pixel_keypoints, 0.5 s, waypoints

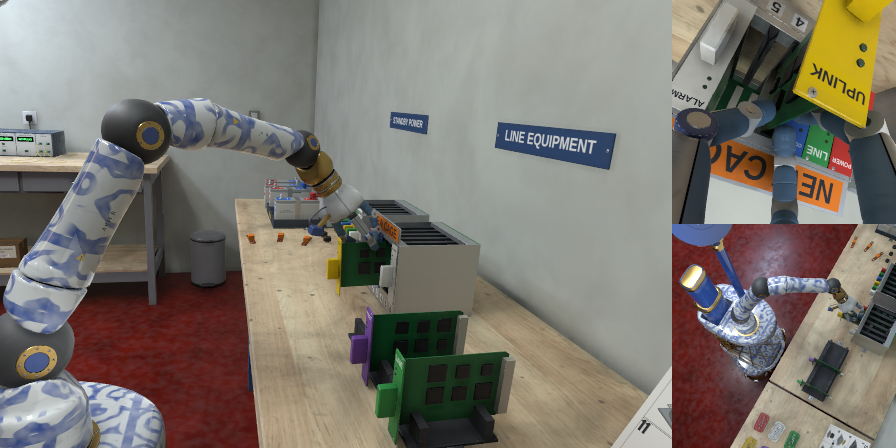R 75 39 1029, 57 74 35, -23 -27 94, 14, tips 0 -16 146, 12 8 146, -12 8 146. Base. Camera 432, 5 -97 -25

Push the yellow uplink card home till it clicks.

R492443487528511484522503490t500499501i503500501m497501501 B500500500
